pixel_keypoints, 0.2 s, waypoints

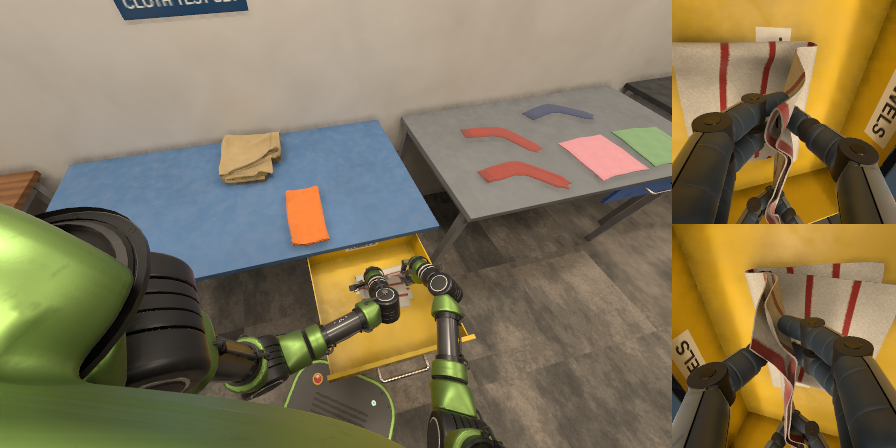R 253 186 944, -18 30 94, 22 94 -26, 0, tips 0 -7 146, 12 4 148, -12 5 147. L 126 210 927, 2 25 97, -22 -94 25, 0, tips 0 6 146, 12 -5 147, -12 -5 147. Base. Head 20 55. Camera 1633, 0 -57 -82

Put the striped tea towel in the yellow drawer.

R583576499567575501568583502t500532478i500473484m500475485 L538592500533586501534594502t500467478i500526485m500526485 B500500500
